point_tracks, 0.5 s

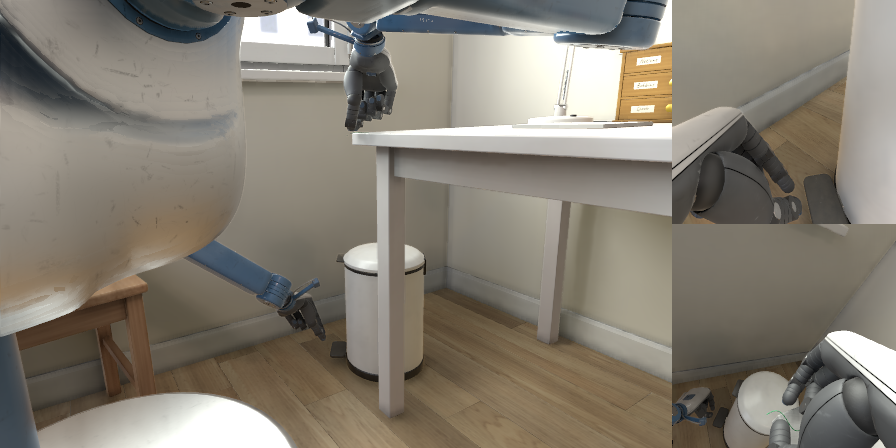R 42 -217 1019, -14 95 27, 25 -23 94, 9, tips 24 45 155, 25 89 157, 9 62 105, -14 57 94, -31 55 85. L -48 351 1401, 48 84 26, 9 25 -96, 0, tips 21 -52 177, 23 -80 178, 9 -62 106, -14 -57 94, -30 -56 84. Camera 770, -3 -97 -23
0: (360.8, 77.9, 0.987)
1: (351.7, 131.2, 1.006)
2: (354.3, 130.9, 1.033)
3: (0.024, 0.045, 0.155)
4: (0.025, 0.089, 0.157)
5: (0.009, 0.062, 0.105)
6: (-0.014, 0.057, 0.094)
7: (-0.031, 0.055, 0.085)
10: (301.4, 302.3, 1.369)
11: (320.2, 333.0, 1.391)
12: (319.9, 330.0, 1.410)
13: (0.021, -0.052, 0.177)
14: (0.023, -0.080, 0.178)
15: (0.009, -0.062, 0.106)
16: (-0.014, -0.057, 0.094)
17: (-0.030, -0.056, 0.084)

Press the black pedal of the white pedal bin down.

0: (356.4, 86.7, 0.995)
1: (347.9, 139.4, 1.017)
2: (349.9, 139.0, 1.037)
3: (0.024, 0.050, 0.155)
4: (0.026, 0.084, 0.157)
7: (-0.030, 0.055, 0.085)
10: (301.5, 302.3, 1.369)
11: (320.3, 333.1, 1.391)
12: (320.0, 330.0, 1.410)
13: (0.022, -0.052, 0.177)
14: (0.023, -0.081, 0.178)
15: (0.009, -0.062, 0.105)
